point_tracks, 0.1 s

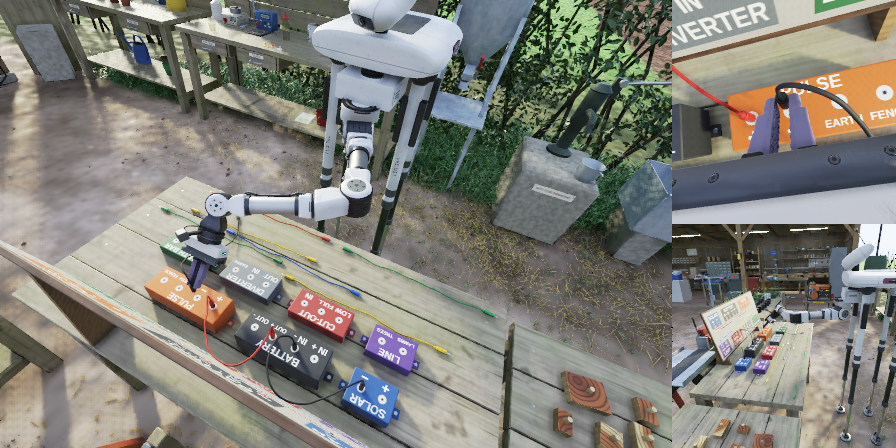R -383 158 826, -35 93 8, -90 -36 24, 12. Base. Camera 854, 9 -70 -71
0: (207.7, 240.1, 0.816)
1: (198.4, 283.6, 0.822)
2: (189.2, 278.9, 0.830)
base: (0.000, 0.000, 0.000)

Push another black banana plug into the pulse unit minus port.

0: (209.8, 242.5, 0.830)
1: (199.0, 284.4, 0.837)
2: (193.2, 281.5, 0.842)
